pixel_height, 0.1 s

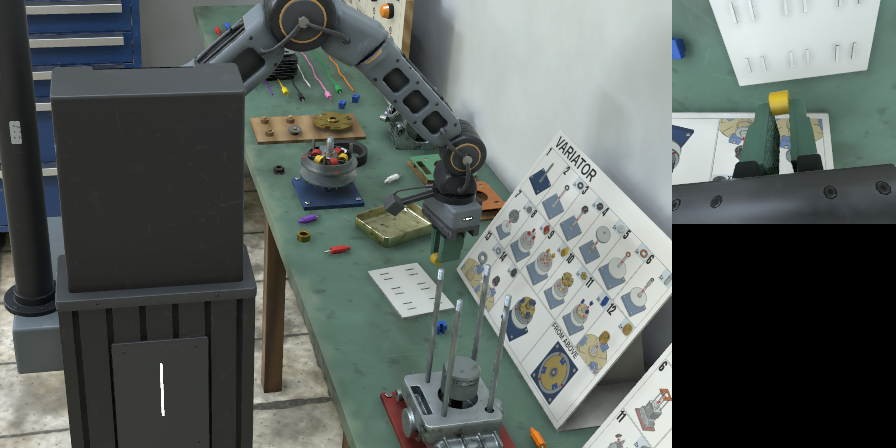R 229 861 1419, -1 100 0, -42 0 91, 13. Base. Camera 946, 3 50 87, 100 -6 0

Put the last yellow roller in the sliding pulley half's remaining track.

R445250084500500500487 B504500500
